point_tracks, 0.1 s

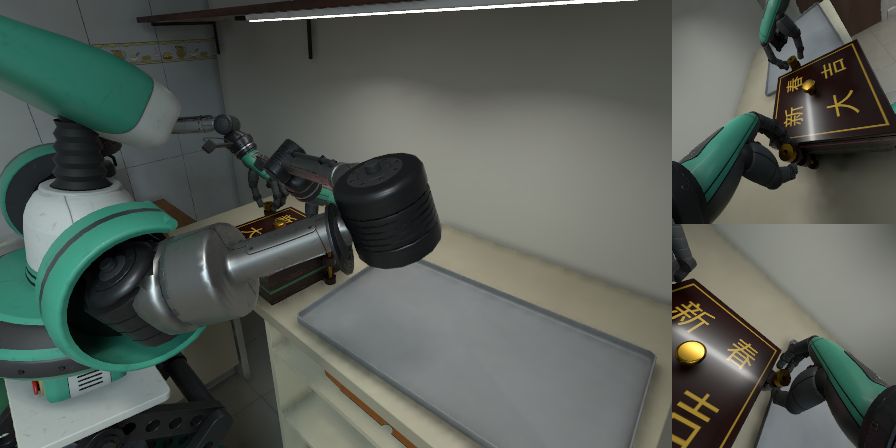R -21 26 846, 3 90 44, 70 -33 63, 30, tips 15 25 124, 24 69 126, 5 70 125, -9 41 59, -22 40 54. L -177 -53 1014, 3 89 46, -92 -16 36, 30, tips 16 -24 124, 24 -69 125, 6 -70 126, -10 -41 59, -22 -41 53. Base. Camera 529, -3 -89 -46
0: (322.9, 182.9, 0.793)
1: (316.9, 238.9, 0.830)
2: (333.4, 230.8, 0.861)
3: (0.015, 0.025, 0.124)
4: (0.024, 0.069, 0.126)
5: (0.005, 0.070, 0.125)
6: (-0.009, 0.041, 0.059)
7: (-0.022, 0.040, 0.054)
10: (262.0, 158.5, 0.959)
11: (259.1, 201.5, 1.023)
12: (275.5, 204.2, 1.005)
13: (0.016, -0.024, 0.124)
14: (0.024, -0.069, 0.125)
15: (0.006, -0.070, 0.126)
16: (-0.010, -0.041, 0.059)
17: (-0.022, -0.041, 0.053)
base: (0.000, 0.000, 0.000)

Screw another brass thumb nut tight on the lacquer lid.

0: (323.3, 182.8, 0.791)
1: (321.4, 240.0, 0.824)
2: (329.9, 229.3, 0.866)
3: (0.015, 0.024, 0.124)
4: (0.023, 0.070, 0.126)
5: (0.006, 0.070, 0.126)
6: (-0.009, 0.041, 0.064)
7: (-0.022, 0.040, 0.056)
10: (261.5, 158.3, 0.958)
11: (257.5, 203.1, 1.013)
12: (276.6, 202.4, 1.013)
13: (0.015, -0.024, 0.124)
14: (0.023, -0.069, 0.125)
15: (0.006, -0.069, 0.126)
16: (-0.010, -0.040, 0.062)
17: (-0.022, -0.039, 0.057)
